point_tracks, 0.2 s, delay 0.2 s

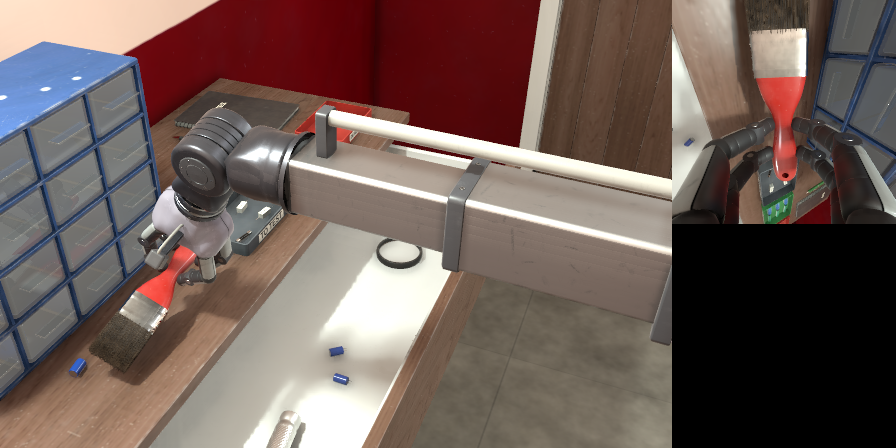R -204 49 964, -32 50 80, -85 -53 0, 15, tips 18 -16 146, 18 15 146, -18 20 146, -18 -19 146. Camera 665, -1 -82 -57
0: (194.7, 213.3, 0.867)
1: (190.9, 267.2, 0.964)
2: (168.2, 252.9, 0.964)
3: (0.018, -0.016, 0.146)
4: (0.018, 0.015, 0.146)
5: (-0.018, 0.020, 0.146)
6: (-0.018, -0.019, 0.146)

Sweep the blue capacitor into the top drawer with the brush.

0: (191.4, 217.0, 0.797)
1: (166.3, 234.6, 0.904)
2: (151.4, 226.8, 0.896)
3: (0.018, 0.005, 0.136)
4: (0.018, -0.015, 0.130)
5: (-0.018, -0.013, 0.130)
6: (-0.018, 0.012, 0.131)
